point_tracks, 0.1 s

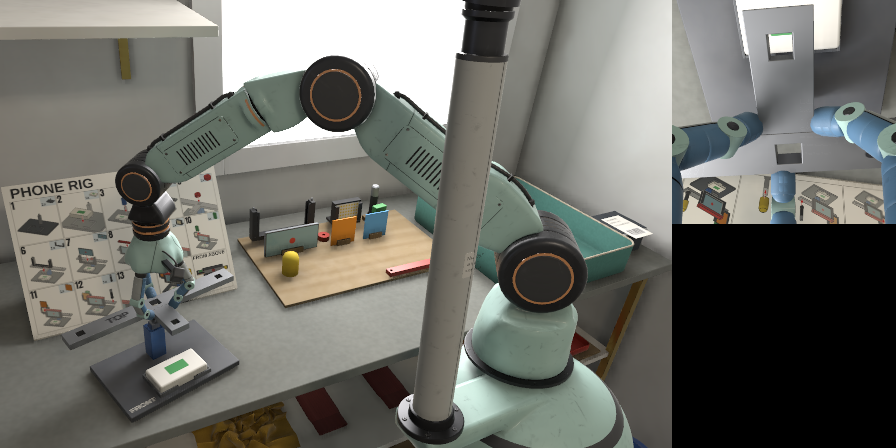R -320 143 1012, -8 87 49, -98 2 -19, 39, tips 0 -24 144, 25 13 145, -27 15 146. Base. Camera 772, 8 -87 -48
0: (152.3, 246.2, 0.952)
1: (174.8, 301.6, 1.017)
2: (140.8, 303.1, 1.006)
3: (0.000, -0.024, 0.144)
4: (0.025, 0.013, 0.145)
5: (-0.027, 0.015, 0.146)
base: (0.000, 0.000, 0.000)

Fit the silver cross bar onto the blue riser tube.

0: (150.3, 250.7, 0.952)
1: (167.9, 306.2, 1.016)
2: (142.2, 307.1, 1.007)
3: (-0.001, -0.008, 0.137)
4: (-0.006, 0.003, 0.129)
5: (0.008, -0.001, 0.126)
